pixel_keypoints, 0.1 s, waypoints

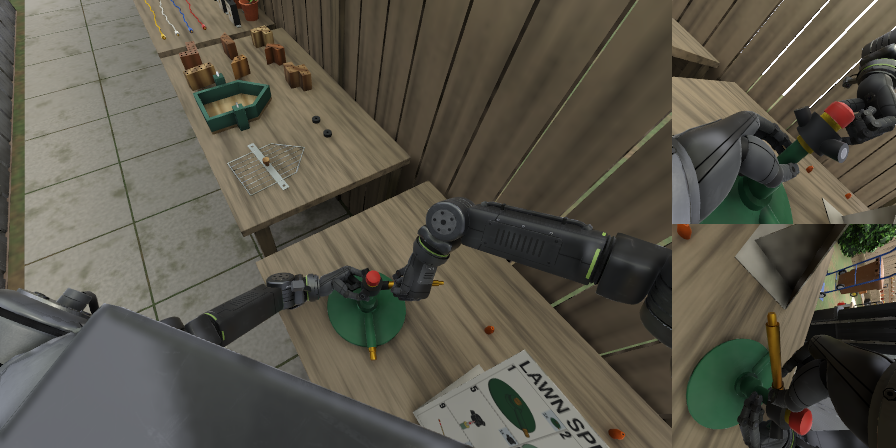R 131 129 642, -45 25 86, 5 97 -26, 11, tips 12 23 105, 12 55 106, 5 37 60, -8 34 53, -18 34 48. L 74 157 702, 86 44 -25, -51 72 -47, 16, tips 13 -25 104, 20 -54 105, 6 -54 105, -9 -36 47, -18 -35 43. Base. Camera 769, 0 -55 -83

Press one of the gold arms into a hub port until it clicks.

R603582500560581499561598501t501505500i501494500m500500502r500500502l501499502 L487562500528605505532594495t502481493i498512496m499509496r500500500l500500500 B500500500
